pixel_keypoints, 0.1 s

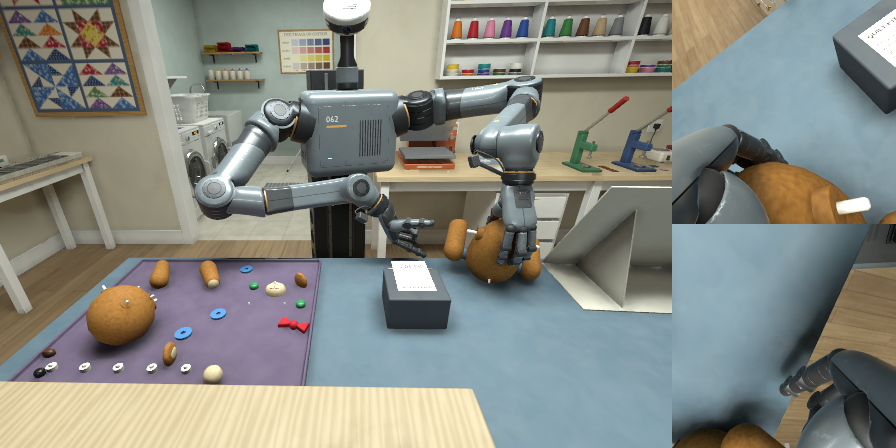R 232 37 847, 93 24 -27, 4 65 75, 69, tips 17 -12 122, 29 103 125, 6 44 75, -13 41 66. L 371 38 751, -1 67 74, -5 -74 67, 96, tips 11 9 122, 29 -101 125, 6 -105 124, -17 -99 121. Base. Camera 469, -2 -91 -42

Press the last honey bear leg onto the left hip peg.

R543503497590505499585534493t500506501i500499499m500500501r500500500 L679479517650507509665558526t507442498i498532502m500520500r500508501 B500500500
